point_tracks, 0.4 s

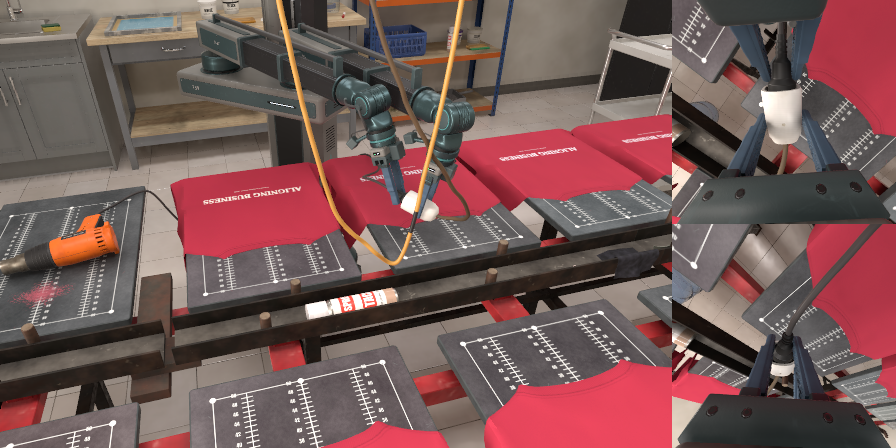R 153 -67 1208, 30 88 36, 54 -47 70, 25. L 207 -41 1183, -16 76 63, 52 -48 71, 49. Camera 741, -2 -83 -55
0: (385.0, 149.4, 1.164)
1: (393.6, 199.6, 1.192)
2: (401.9, 191.7, 1.223)
10: (436.4, 164.2, 1.107)
11: (427.4, 199.5, 1.207)
12: (416.1, 212.7, 1.158)

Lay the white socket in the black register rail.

0: (383.3, 148.8, 1.167)
1: (395.0, 196.6, 1.202)
2: (398.7, 193.1, 1.216)
10: (437.5, 164.6, 1.105)
11: (427.8, 201.0, 1.202)
12: (418.1, 212.3, 1.160)
